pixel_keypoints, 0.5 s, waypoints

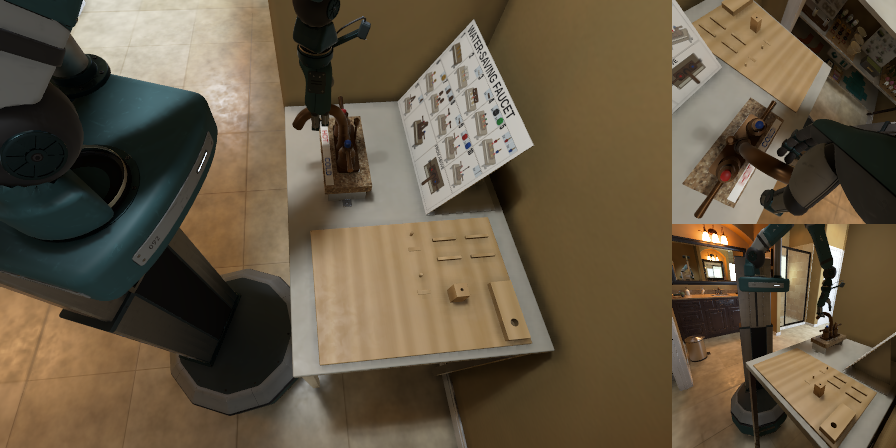R -30 -266 753, 0 -10 99, -11 99 10, 50, tips 15 14 124, 24 79 125, 6 79 125. Base. Camera 772, 2 -47 -88

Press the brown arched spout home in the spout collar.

R483289450487288457483342459t500500500i500501500m500500500 B500500500
